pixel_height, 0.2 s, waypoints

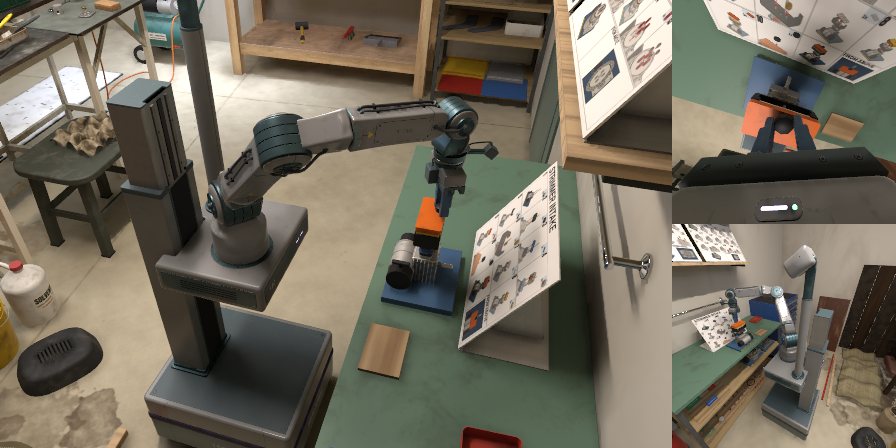R 239 755 981, 0 100 0, 14 0 -99, 26. Base. Camera 987, 0 63 77, 100 0 0

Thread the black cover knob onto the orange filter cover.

R440208227500500500494 B500500500
